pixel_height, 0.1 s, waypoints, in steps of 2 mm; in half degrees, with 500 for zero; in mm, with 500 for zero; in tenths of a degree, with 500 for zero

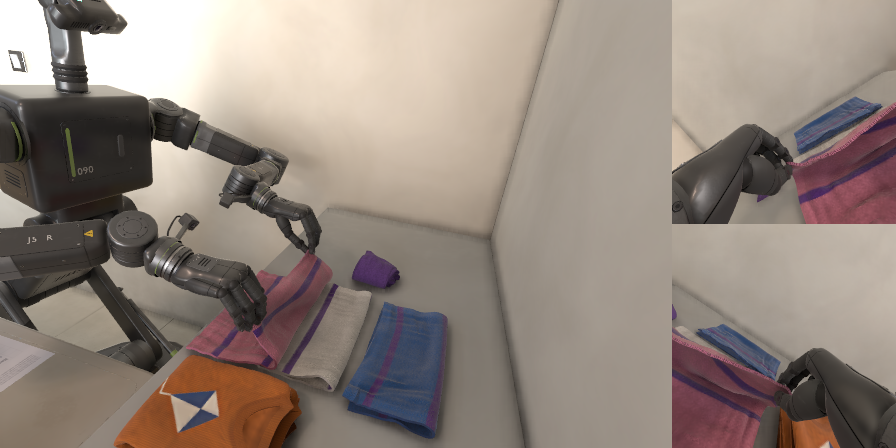R -104 392 497, 50 86 -4, 83 -50 -24, 0, tips 17 43 123, 22 58 126, 4 57 125, -13 51 122, -28 53 109. L -32 391 744, 45 86 -24, -83 50 24, 0, tips 16 -46 122, 22 -60 126, 4 -51 123, -13 -51 122, -28 -53 109. Base. Camera 1304, 4 40 92, 100 -9 0

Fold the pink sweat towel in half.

R235313451502500499501t501517492i499487494m500495497r500500500l500500500 L293249452499501499501t502485494i498516494m500499499r500500500l500499500
